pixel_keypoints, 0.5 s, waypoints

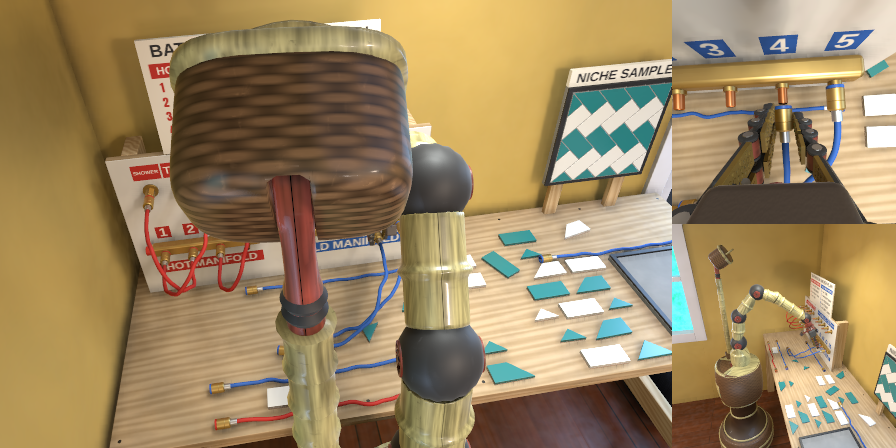R 107 25 1376, -3 48 87, 99 -12 10, 22. Base. Camera 1057, -3 -78 -62

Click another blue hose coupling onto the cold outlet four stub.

R545473505536510506544509504
